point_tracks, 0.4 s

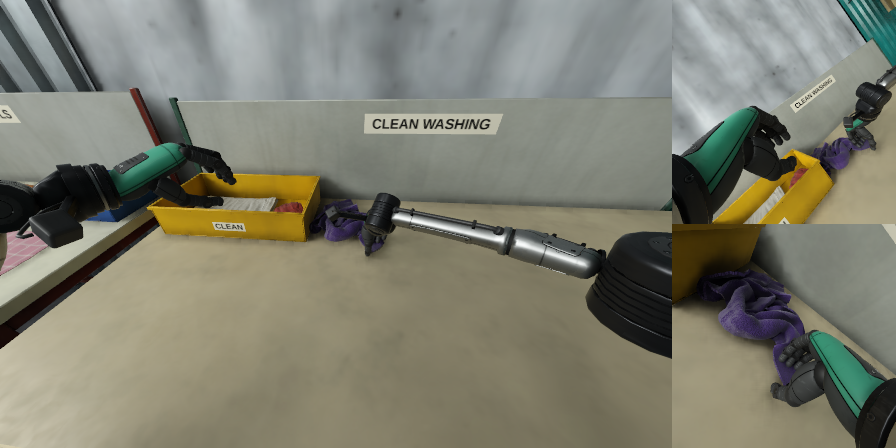R 92 61 638, 0 76 64, 16 -64 75, 35, tips 15 22 124, 21 72 125, 4 72 126, -12 73 121, -28 75 109. L -202 -61 394, 48 25 84, -43 90 -2, 27, tips 15 -26 124, 21 -67 126, 4 -67 126, -12 -68 122, -28 -70 109. Base. Head 6 24. Camera 1254, -2 -82 -57
0: (371.8, 210.8, 0.561)
1: (366.6, 251.6, 0.617)
2: (367.7, 237.8, 0.659)
3: (0.015, 0.022, 0.124)
4: (0.021, 0.072, 0.125)
5: (0.004, 0.072, 0.126)
6: (-0.012, 0.073, 0.121)
7: (-0.028, 0.075, 0.109)
10: (136.7, 153.5, 0.293)
11: (214.6, 200.1, 0.393)
12: (226.2, 176.2, 0.394)
13: (0.015, -0.026, 0.124)
14: (0.021, -0.067, 0.126)
15: (0.004, -0.067, 0.126)
16: (-0.012, -0.068, 0.122)
17: (-0.028, -0.070, 0.109)
base: (0.000, 0.000, 0.000)
head: (0.098, 0.421)

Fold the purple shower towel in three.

0: (373.9, 209.3, 0.555)
1: (368.3, 250.7, 0.611)
2: (370.0, 236.7, 0.654)
3: (0.016, 0.021, 0.125)
5: (0.003, 0.072, 0.126)
6: (-0.012, 0.072, 0.121)
7: (-0.028, 0.074, 0.109)
10: (137.2, 153.3, 0.293)
11: (214.8, 199.9, 0.394)
12: (226.3, 176.1, 0.395)
13: (0.015, -0.025, 0.125)
14: (0.021, -0.068, 0.125)
15: (0.004, -0.068, 0.126)
17: (-0.028, -0.069, 0.110)
